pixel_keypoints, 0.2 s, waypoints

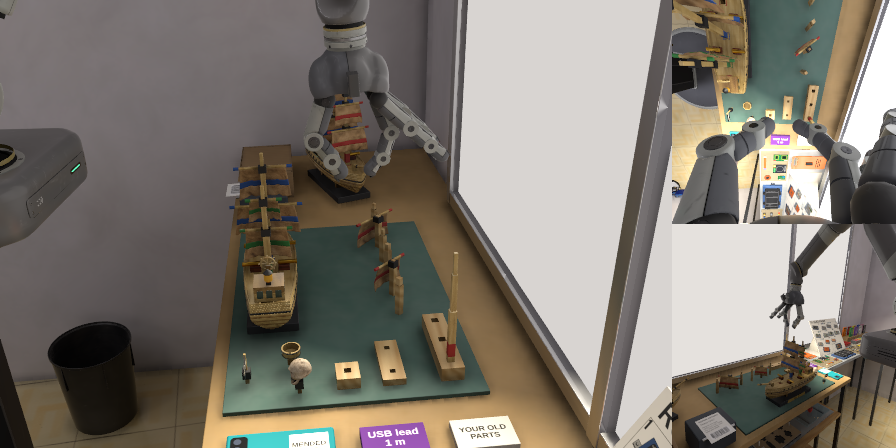R 29 -90 988, 9 89 45, 99 -13 6, 23, tips 0 -24 175, 30 125 157, 0 22 178, -30 125 157. Base. Camera 668, -3 -90 -43

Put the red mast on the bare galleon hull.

R540312476530435477561428477t500500500i500499501m500500500r500500500 B500500500
